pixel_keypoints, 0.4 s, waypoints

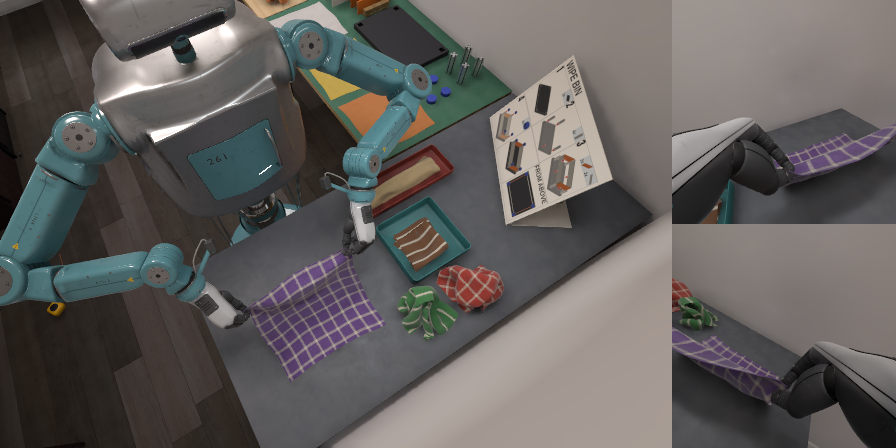R -214 205 855, 32 28 91, 52 75 -41, 0, tips 16 42 123, 17 52 124, 7 45 63. L 25 66 906, -40 64 65, -53 -75 40, 0, tips 10 -43 122, 17 -49 123, 6 -45 63. Base. Camera 1781, -5 -44 -90

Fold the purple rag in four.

R373608537402607534406617535t502521490i504480490m500500500 L523481535500521533503530534t508480491i504519490m500501500 B500500500
